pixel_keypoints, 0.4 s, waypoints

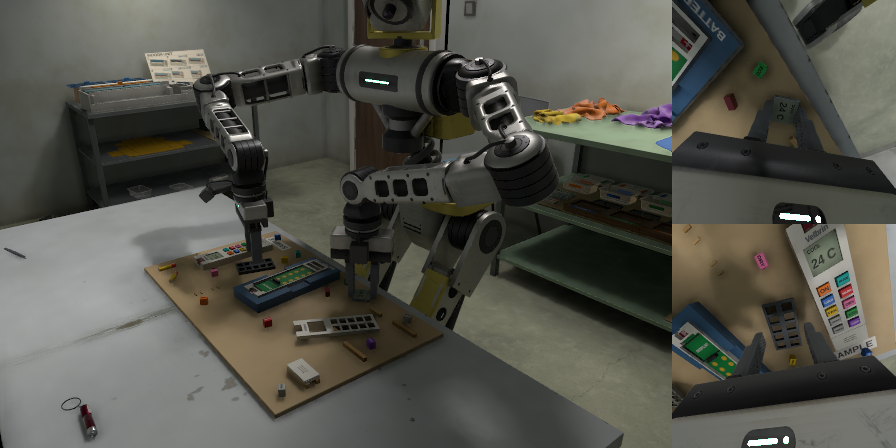R -173 58 1160, 2 93 38, -33 -35 88, 54. L 50 126 1042, 2 93 38, 98 6 -20, 31. Base. Camera 1250, -2 -93 -38

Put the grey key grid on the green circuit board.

R413461500 L525507498543596497508592499 B500500500
